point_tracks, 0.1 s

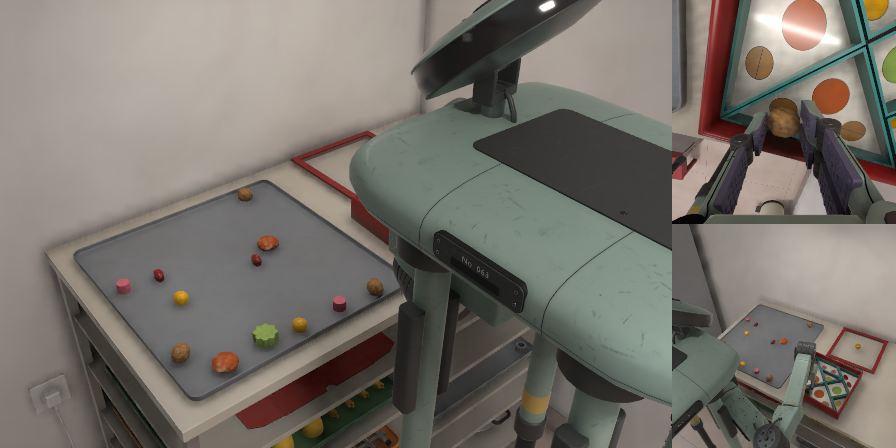R 224 11 1438, 1 83 56, 60 -45 66, 34. Base. Camera 868, -1 -83 -55
0: (448.9, 177.8, 1.371)
1: (437.6, 234.6, 1.420)
2: (450.8, 222.6, 1.455)
base: (0.000, 0.000, 0.000)

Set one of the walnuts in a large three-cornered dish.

0: (447.7, 184.0, 1.379)
1: (437.0, 239.9, 1.429)
2: (449.2, 228.7, 1.462)
